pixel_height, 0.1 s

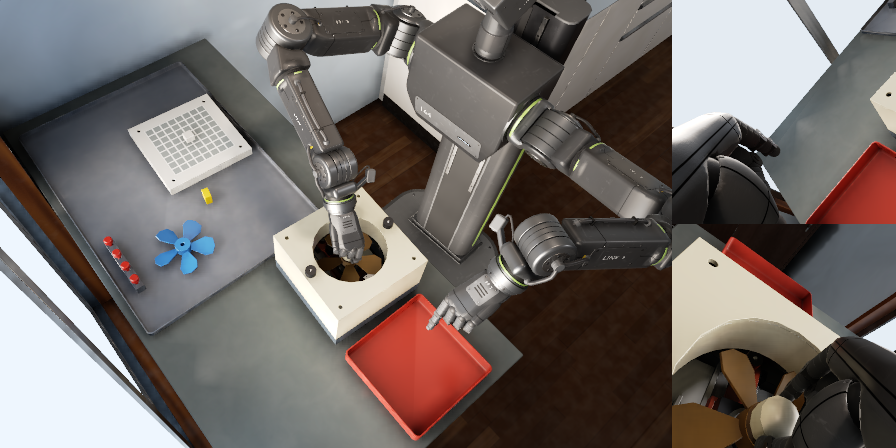R 79 1017 561, -1 100 2, 33 2 -94, 15, tips 13 21 104, 12 59 105, 6 38 53, -8 35 48, -18 34 44. L 240 849 355, 0 100 0, 88 0 47, 61, tips 13 11 103, 13 -89 104, 5 -36 63, -8 -33 56, -18 -33 50. Base. Camera 1138, 4 85 52, 100 -5 0

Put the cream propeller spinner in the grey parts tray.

R349251121499433498485t501514496i503484496m500500500r500500500l500501499 L455312290500500500501t500500500i500500500m500500500r500500500l500500501 B500500500
